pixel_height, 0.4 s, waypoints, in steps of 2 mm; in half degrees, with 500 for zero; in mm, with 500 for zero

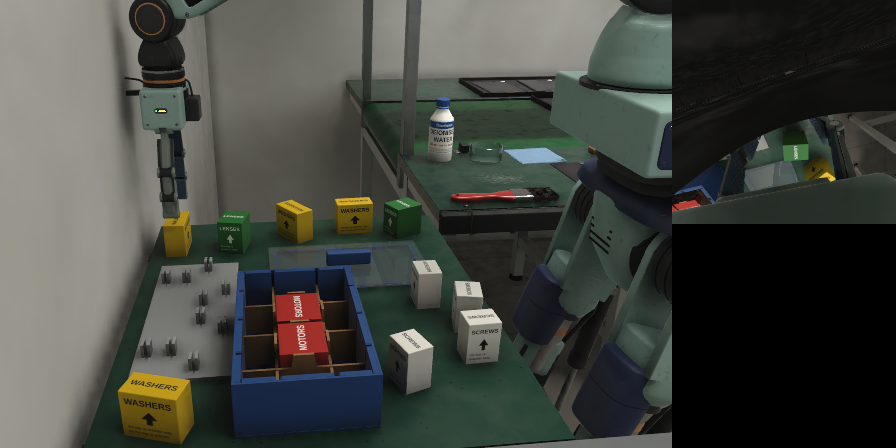R -262 364 977, -1 100 0, -7 0 100, 76. Camera 1217, 0 39 92, 100 0 0

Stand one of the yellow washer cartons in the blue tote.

R174210414501501500500
